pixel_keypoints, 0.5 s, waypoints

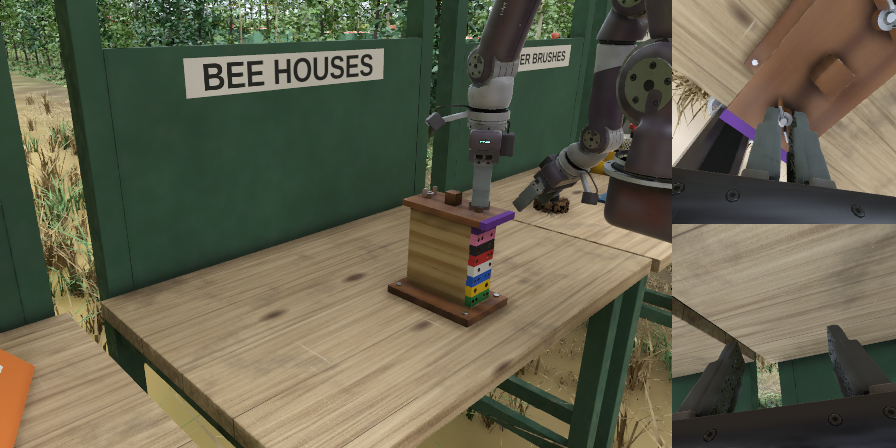R 453 -53 1319, -37 55 75, -82 19 -54, 76. L 252 -47 995, 0 94 34, 27 -33 90, 12. Base. Camera 514, 0 -94 -34

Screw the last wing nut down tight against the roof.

R728416500 L648341497642438505640450490 B500500500
